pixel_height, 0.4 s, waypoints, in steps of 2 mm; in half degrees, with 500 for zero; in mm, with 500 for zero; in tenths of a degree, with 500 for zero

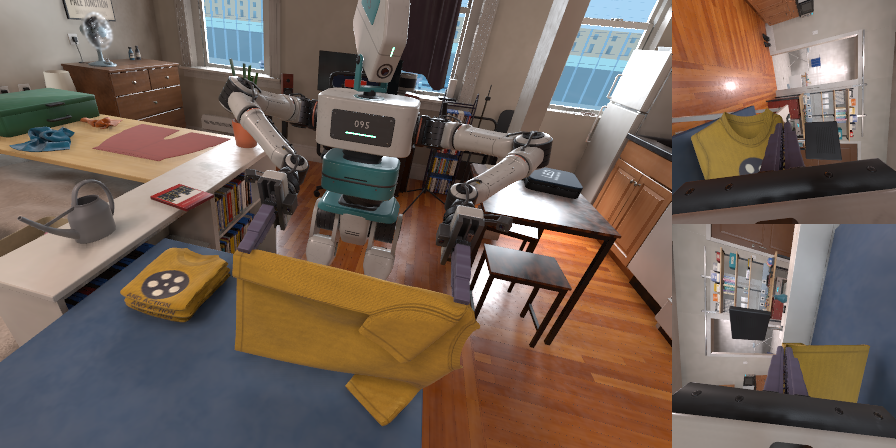R -136 372 510, -24 26 -94, 7 96 26, 3. L 243 373 413, -24 27 -93, -6 -96 -26, 3. Base. Camera 1442, 4 51 86, 100 -9 0

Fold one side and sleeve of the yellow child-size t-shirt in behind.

R255252517504500499499 L453298517503500499497 B500500500
